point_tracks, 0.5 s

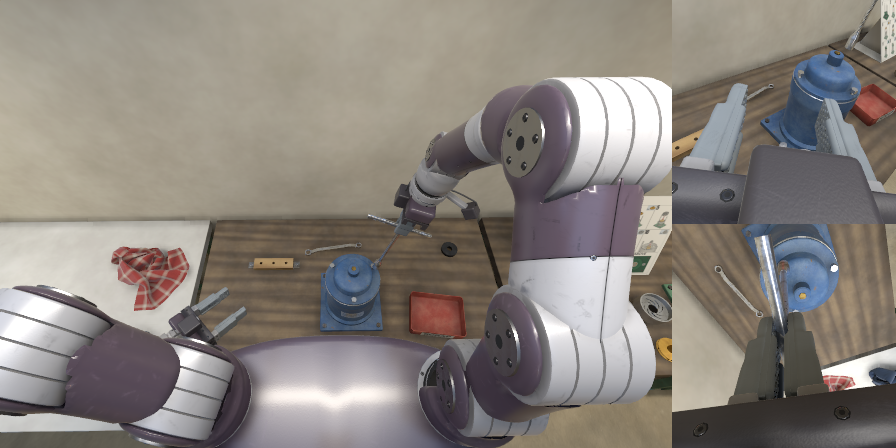R 146 5 704, -16 51 84, -24 81 -53, 9. L -237 182 738, 68 -50 53, 72 59 -37, 56. Base. Camera 1062, 0 -55 -84
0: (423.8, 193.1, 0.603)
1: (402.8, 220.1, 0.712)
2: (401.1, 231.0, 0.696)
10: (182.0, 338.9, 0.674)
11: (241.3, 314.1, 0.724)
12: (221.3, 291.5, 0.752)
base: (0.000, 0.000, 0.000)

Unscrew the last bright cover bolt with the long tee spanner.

0: (437.9, 199.1, 0.640)
1: (413.7, 222.3, 0.749)
2: (410.9, 228.8, 0.740)
10: (182.1, 339.0, 0.674)
11: (241.5, 314.2, 0.724)
12: (221.5, 291.6, 0.752)
